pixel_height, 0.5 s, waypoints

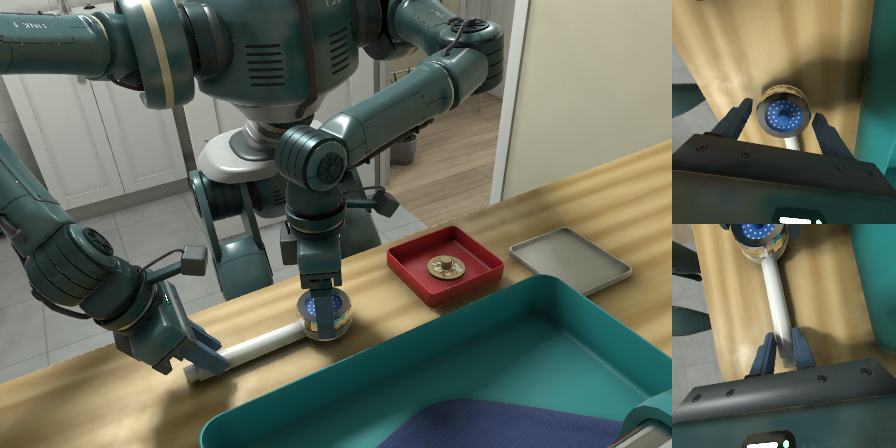R -172 482 447, 45 86 23, 46 0 -89, 24. L -38 469 516, 1 100 0, 5 0 -100, 84. Base. Camera 511, -3 56 83, 100 5 0

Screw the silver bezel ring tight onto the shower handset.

R212354029500500500477 L324302041499368500500
